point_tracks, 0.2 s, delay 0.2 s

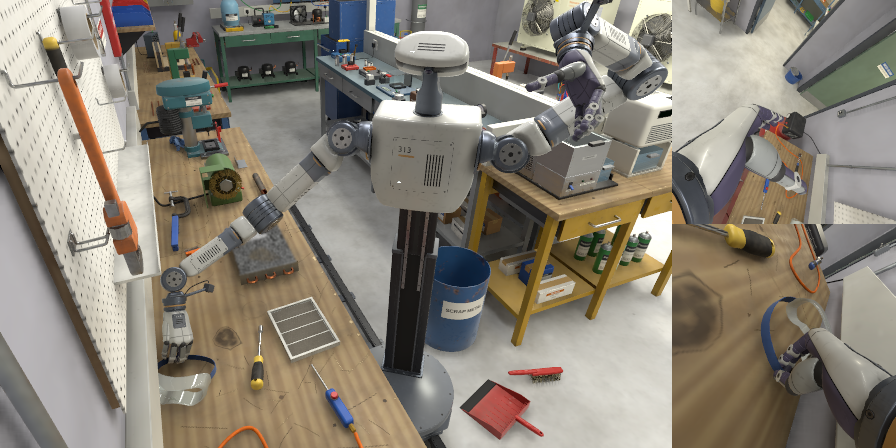R -445 378 1280, -26 88 39, 51 47 -72, 0, tips 17 39 123, 21 53 126, 7 50 124, -13 51 122, -27 49 109. L 398 -211 807, -76 60 -25, -65 -70 30, 96, tips 15 12 123, 21 -106 124, 4 -106 125, -13 -107 122, -28 -104 102. Base. Camera 1891, -1 -84 -55
0: (184.2, 322.3, 1.233)
1: (177.9, 353.5, 1.287)
2: (179.7, 358.3, 1.273)
3: (0.017, 0.039, 0.123)
4: (0.021, 0.053, 0.126)
5: (0.007, 0.050, 0.124)
6: (-0.013, 0.051, 0.122)
7: (-0.027, 0.049, 0.109)
10: (597.8, 71.0, 0.837)
11: (531.6, 85.9, 0.824)
12: (583.2, 126.1, 0.790)
13: (0.015, 0.012, 0.123)
14: (0.021, -0.106, 0.124)
15: (0.004, -0.106, 0.125)
16: (-0.013, -0.107, 0.122)
17: (-0.028, -0.104, 0.102)
base: (0.000, 0.000, 0.000)

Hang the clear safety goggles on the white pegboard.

0: (186.6, 308.5, 1.214)
1: (180.1, 340.7, 1.268)
2: (182.0, 345.5, 1.253)
3: (0.021, 0.079, 0.100)
4: (0.019, 0.025, 0.111)
5: (0.005, 0.040, 0.118)
6: (-0.012, 0.045, 0.119)
7: (-0.028, 0.050, 0.109)
10: (597.8, 71.0, 0.837)
11: (531.7, 85.9, 0.824)
12: (583.2, 126.1, 0.790)
